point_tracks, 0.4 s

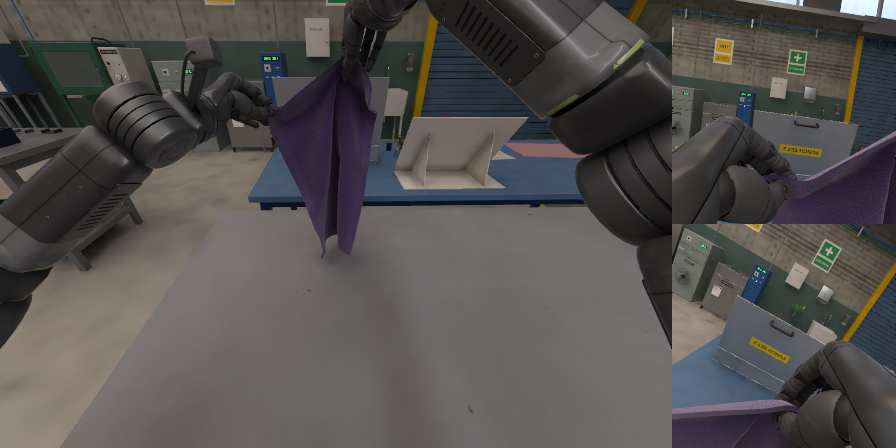R 17 -276 434, -22 44 87, -3 -90 44, 0, tips 14 44 123, 17 58 125, 3 55 124, -13 52 122, -27 54 109. L -119 -208 450, 63 1 78, 37 88 -31, 0, tips 12 -51 120, 19 -56 125, 3 -57 125, -12 -51 122, -28 -53 109. Base. Head 0 26. Camera 492, 0 -82 -57
0: (366.8, -16.7, 0.330)
1: (344.6, 73.5, 0.430)
2: (344.0, 66.7, 0.439)
3: (0.014, 0.044, 0.123)
4: (0.017, 0.058, 0.125)
5: (0.003, 0.055, 0.124)
6: (-0.013, 0.052, 0.122)
7: (-0.027, 0.054, 0.109)
10: (204.4, 82.5, 0.356)
11: (273.3, 116.1, 0.447)
12: (270.1, 108.3, 0.453)
13: (0.012, -0.051, 0.120)
14: (0.019, -0.056, 0.125)
15: (0.003, -0.057, 0.125)
16: (-0.012, -0.051, 0.122)
17: (-0.028, -0.053, 0.109)
base: (0.000, 0.000, 0.000)
head: (-0.001, 0.452)

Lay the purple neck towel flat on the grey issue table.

0: (380.9, -14.7, 0.335)
1: (353.0, 74.0, 0.433)
2: (351.5, 67.4, 0.442)
3: (0.020, 0.073, 0.107)
4: (0.019, 0.039, 0.117)
5: (0.005, 0.048, 0.121)
7: (-0.027, 0.054, 0.110)
10: (207.4, 45.3, 0.353)
11: (272.9, 99.7, 0.442)
12: (272.2, 91.9, 0.450)
13: (0.020, -0.073, 0.106)
14: (0.019, -0.037, 0.117)
15: (0.005, -0.048, 0.120)
